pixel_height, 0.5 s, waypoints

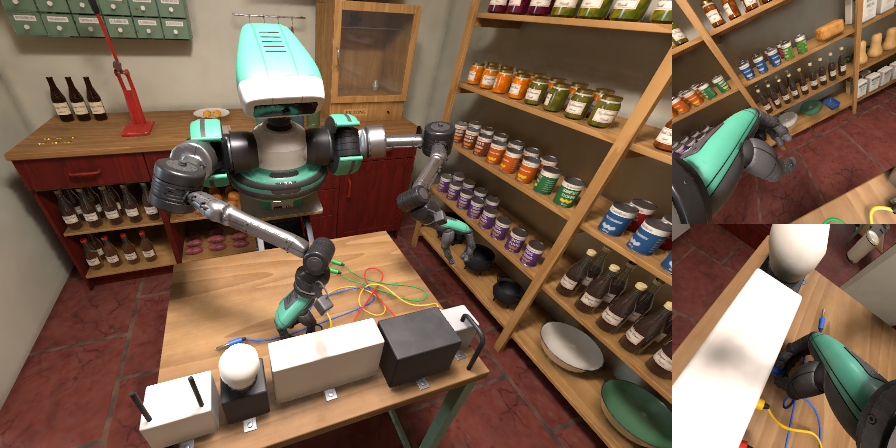R -36 614 413, 35 94 -1, -92 34 -22, 5, tips 15 38 124, 26 59 125, 7 57 125, -10 41 60, -21 41 54. L 365 550 638, 25 94 -25, -95 19 -24, 23, tips 15 -27 125, 24 -66 126, 6 -66 125, -10 -40 66, -21 -39 59. Base. Camera 658, 3 58 81, 100 -5 0

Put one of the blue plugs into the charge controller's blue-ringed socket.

R307345046500500500495t506542475i494479490m497478488r500501497l500500498 L457257108500500500501t500500500i500500500m500500500l501500500 B500500500
